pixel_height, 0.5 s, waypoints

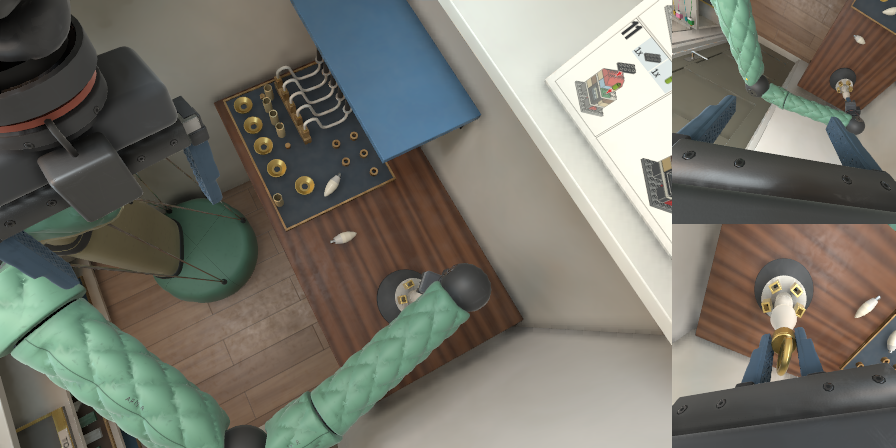R 254 892 50, 0 100 0, -93 0 37, 27. L -146 283 67, -2 96 -29, 77 20 61, 110. Base. Camera 1215, 2 97 24, 100 -2 0

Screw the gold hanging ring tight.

R433293324500625500490 L139225933 B500500500
